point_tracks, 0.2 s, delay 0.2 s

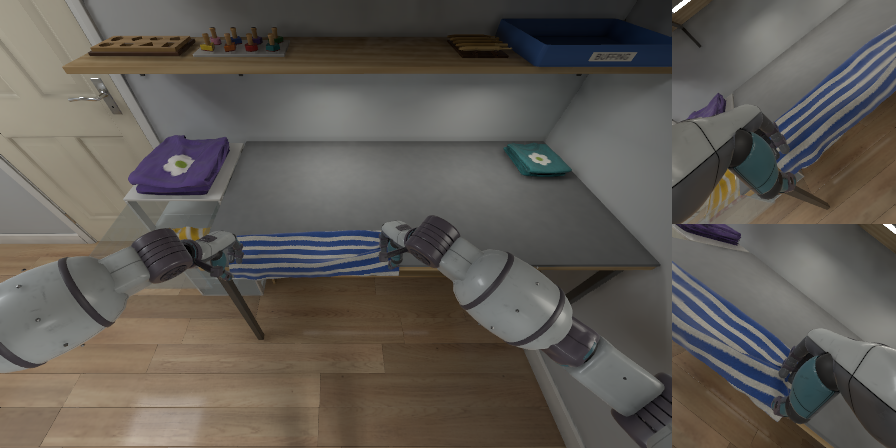R 158 95 784, -1 65 76, -15 -75 64, 34, tips 22 31 153, 29 85 155, 6 85 155. L -299 122 759, 1 65 76, -15 75 -64, 35, tips 22 -30 153, 30 -86 155, 6 -85 154. Base. Head 0 49. Camera 1492, 0 -66 -75
0: (395.7, 229.4, 0.693)
1: (390.9, 262.8, 0.767)
2: (385.8, 247.5, 0.802)
3: (0.022, 0.031, 0.153)
4: (0.029, 0.085, 0.155)
5: (0.006, 0.085, 0.155)
10: (216.2, 240.4, 0.668)
11: (226.7, 274.0, 0.741)
12: (234.4, 257.7, 0.776)
13: (0.022, -0.030, 0.153)
14: (0.030, -0.086, 0.155)
15: (0.006, -0.085, 0.154)
base: (0.000, 0.000, 0.000)
head: (-0.001, 0.850)

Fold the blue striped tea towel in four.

0: (400.4, 224.5, 0.651)
1: (393.4, 257.1, 0.734)
2: (388.3, 240.3, 0.765)
3: (0.022, 0.030, 0.154)
4: (0.029, 0.086, 0.155)
5: (0.006, 0.086, 0.154)
10: (208.0, 231.7, 0.628)
11: (222.1, 264.7, 0.711)
12: (229.7, 247.2, 0.742)
13: (0.021, -0.030, 0.153)
15: (0.006, -0.086, 0.154)
head: (0.000, 0.848)
